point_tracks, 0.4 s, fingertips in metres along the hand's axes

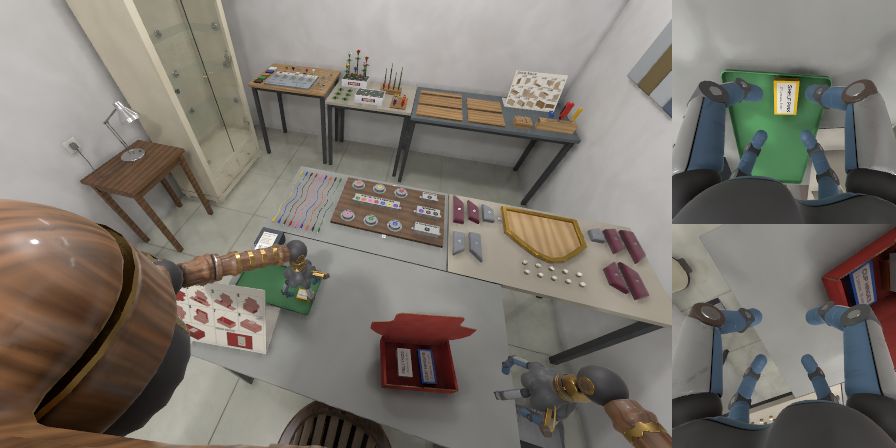R 561 521 807, -11 57 81, -15 -82 56, 90, tips 0 -55 179, 54 0 178, 0 55 179, -54 0 179. L -144 279 1136, 0 65 76, 53 65 -54, 87, tips 0 54 179, 53 0 179, 0 -53 179, -53 -1 179. Base. Camera 1132, 0 -64 -77
0: (544.8, 388.3, 0.709)
1: (525.0, 411.9, 0.777)
2: (506.2, 370.3, 0.837)
3 thumb: (0.000, -0.055, 0.179)
4 index: (0.054, 0.000, 0.178)
5 middle: (0.000, 0.055, 0.179)
6 ring: (-0.054, 0.000, 0.179)
10: (299.4, 273.0, 1.044)
11: (308.0, 296.5, 1.106)
12: (296.6, 277.3, 1.165)
13 thumb: (0.000, 0.054, 0.179)
14 index: (0.053, 0.000, 0.179)
15 middle: (0.000, -0.053, 0.179)
16 ring: (-0.053, -0.001, 0.179)
base: (0.000, 0.000, 0.000)

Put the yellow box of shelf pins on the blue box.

0: (544.7, 388.2, 0.710)
1: (525.0, 411.8, 0.777)
2: (506.2, 370.2, 0.838)
4 index: (0.055, 0.000, 0.179)
10: (300.4, 276.0, 1.059)
11: (308.0, 298.0, 1.124)
12: (298.2, 280.9, 1.177)
13 thumb: (0.000, 0.047, 0.177)
14 index: (0.045, 0.000, 0.177)
15 middle: (0.000, -0.045, 0.177)
16 ring: (-0.045, 0.000, 0.177)
